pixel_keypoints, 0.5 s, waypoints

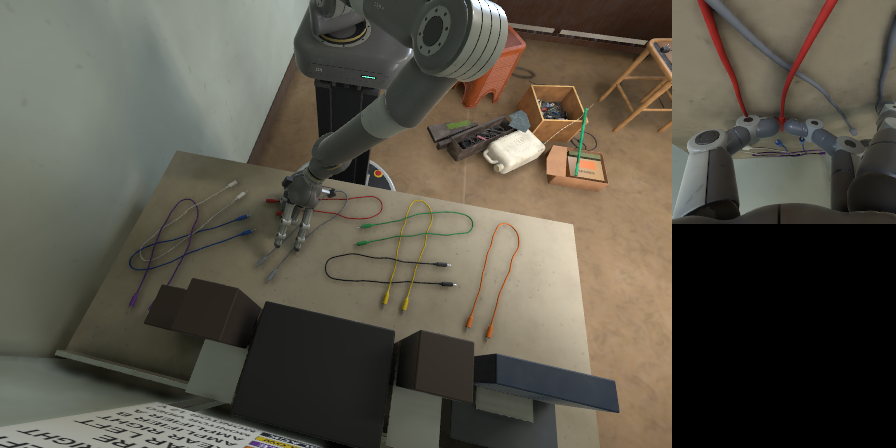R -162 -33 965, -55 52 65, 15 83 -53, 5, tips 0 -18 158, 30 120 160, 0 10 161, -30 118 162. Base. Camera 863, 0 -43 -90

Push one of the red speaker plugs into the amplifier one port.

R466448493447479491447484496t500508496i500490508m500488493r500491506 B500500500
